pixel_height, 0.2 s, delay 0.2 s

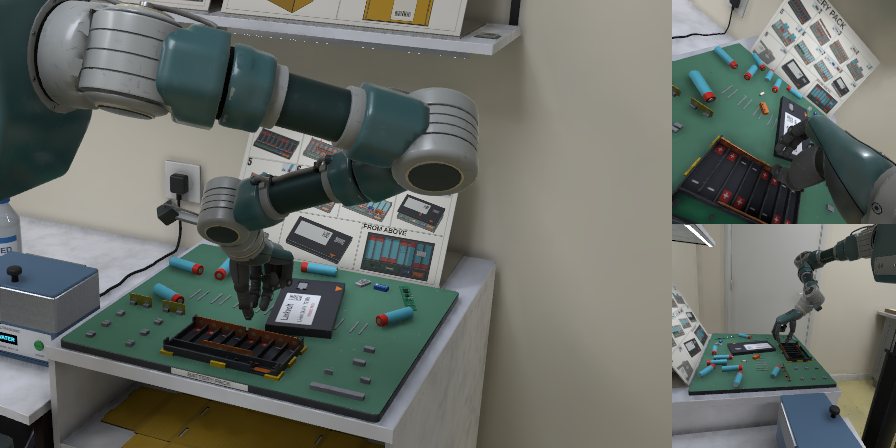R -95 610 1300, 3 100 6, 36 -6 93, 17, tips 15 30 125, 24 63 125, 6 63 125, -10 40 66, -21 39 59. Base. Camera 677, 2 34 94, 100 -4 0

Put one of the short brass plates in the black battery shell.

R199287067495500502500t500499500i500501500m500500500r500500500l500500500 B500500500
